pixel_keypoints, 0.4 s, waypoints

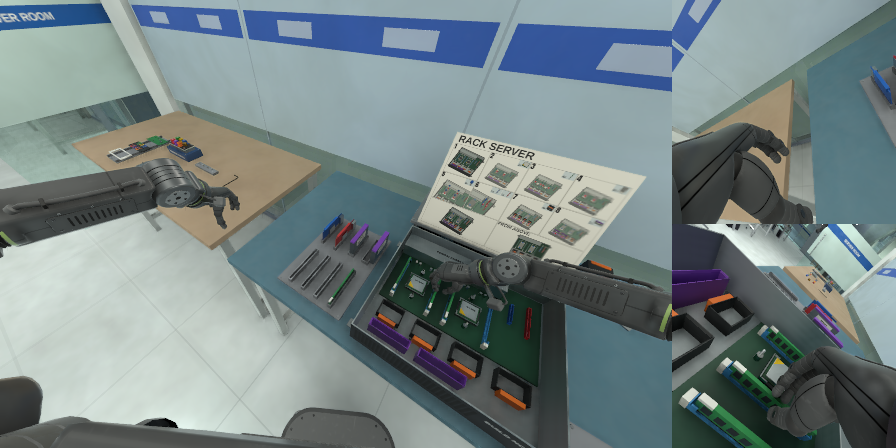R 300 186 641, -1 69 72, -82 -41 39, 10, tips 12 27 104, 19 49 104, 5 50 105, -8 34 56, -18 33 50. L -289 -23 608, 0 69 72, -8 72 -69, 58, tips 13 -4 105, 20 -75 105, 6 -74 105, -8 -34 56, -18 -33 50. Base. Camera 638, 0 -70 -72

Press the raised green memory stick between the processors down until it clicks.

R618546453608589454594579462t500499500i502509502m500506503r500500499l500500500 L376430504387503498401470507t500500500i500500500m500500500r500500500l500500500 B500500500
